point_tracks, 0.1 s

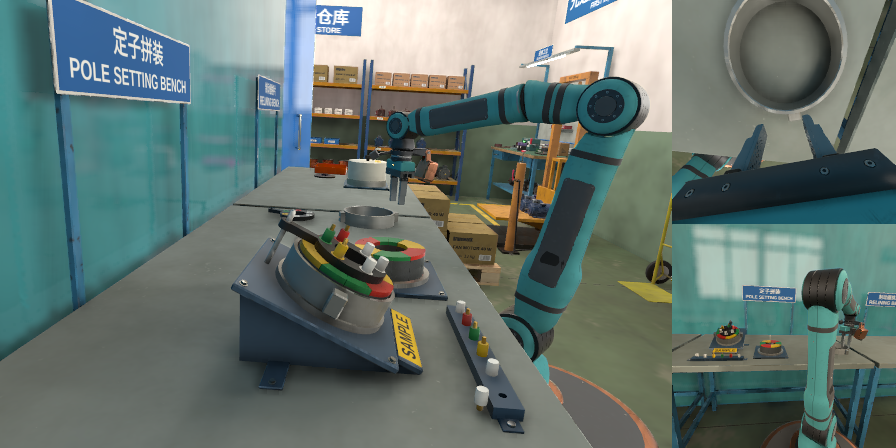R 191 -78 1398, -6 97 23, -30 -23 93, 51. Base. Camera 321, 6 -97 -23
0: (399.7, 159.6, 1.371)
1: (401.0, 200.2, 1.365)
2: (391.4, 196.1, 1.431)
base: (0.000, 0.000, 0.000)

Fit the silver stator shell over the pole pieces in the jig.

0: (399.8, 162.5, 1.390)
1: (400.6, 202.5, 1.385)
2: (392.4, 198.2, 1.452)
